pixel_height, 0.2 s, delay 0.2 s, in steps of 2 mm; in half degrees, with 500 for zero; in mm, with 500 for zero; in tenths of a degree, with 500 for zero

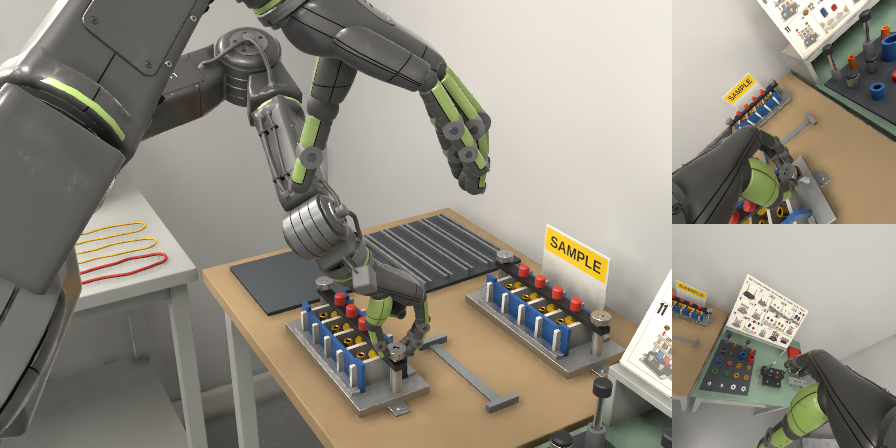R 28 208 521, 0 100 0, 100 0 10, 96, tips 15 -12 123, 21 106 124, 4 106 125, -13 107 122, -28 104 102. L 64 606 882, 0 100 0, -92 0 -39, 19, tips 16 -29 124, 23 -63 125, 6 -63 125, -10 -43 57, -22 -41 51. Base. Camera 1542, -1 43 90, 100 3 0

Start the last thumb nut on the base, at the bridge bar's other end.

R383170667t500500500 L396345469499588500485t499481494i499506498m500509496r500500500l500500500 B500500500
